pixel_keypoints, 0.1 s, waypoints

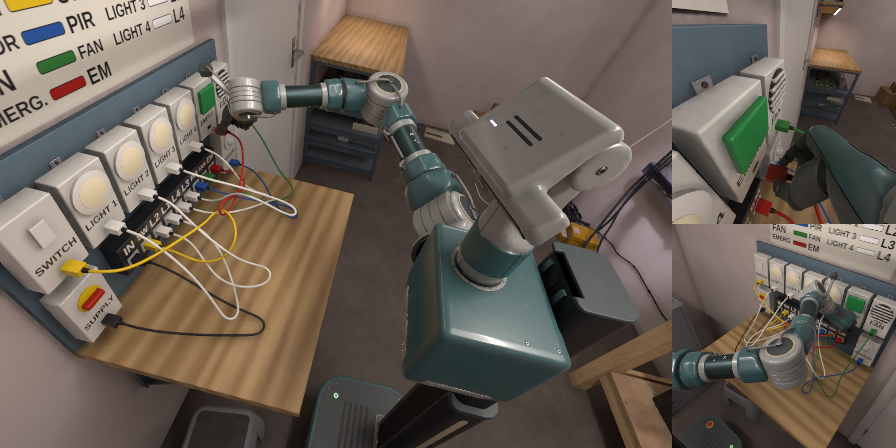R -316 -271 889, -65 45 62, 21 -67 71, 8, tips 12 31 124, 15 62 125, 7 45 63, -10 43 56, -22 42 51. Base. Camera 738, 15 -69 -71

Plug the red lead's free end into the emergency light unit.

R407310499385357503389353496t506524491i504478491m500500500r500499500l500500500 B500500500
